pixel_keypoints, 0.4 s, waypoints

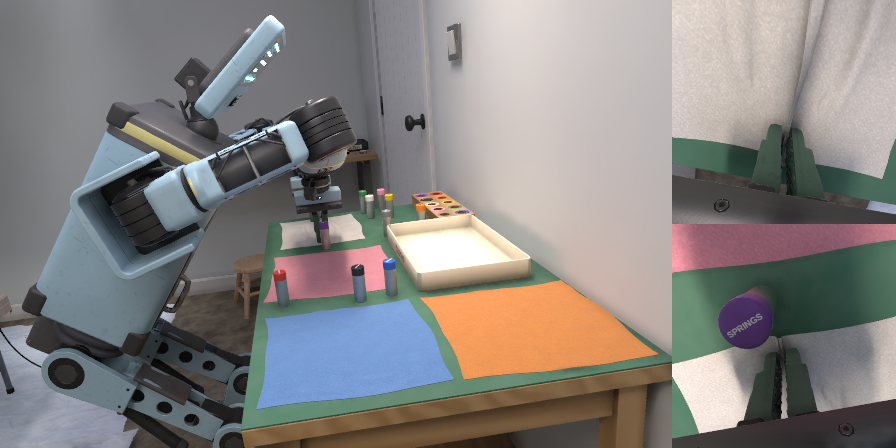R -34 33 1226, 11 95 28, -99 13 -7, 7. L -61 -20 1423, 11 96 27, -99 13 -7, 7. Base. Camera 1178, -11 -96 -27

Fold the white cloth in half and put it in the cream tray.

R480451500490519500482520501 L473430501476490501482489500 B500500500
